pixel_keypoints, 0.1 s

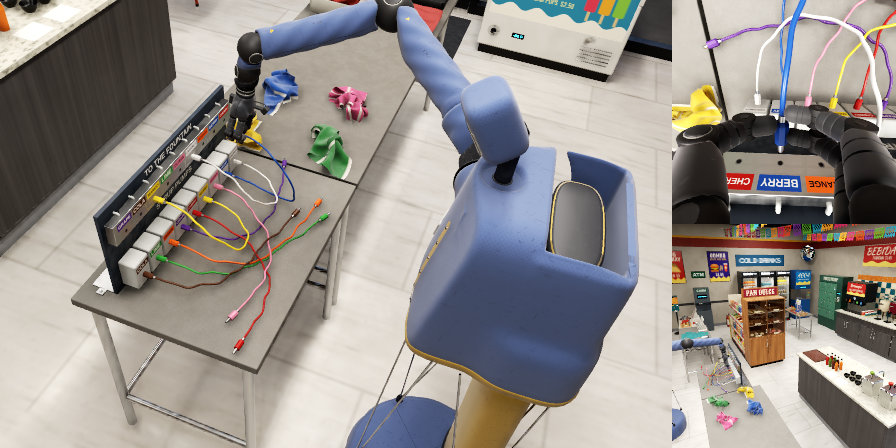R -321 -295 2094, -19 66 73, -36 64 -68, 8, tips 0 -19 158, 15 9 160, -15 14 160. Base. Camera 1547, 8 -70 -71

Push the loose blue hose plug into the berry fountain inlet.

R398331511397369509394373512t500524484i500480487m500479488 B500500500
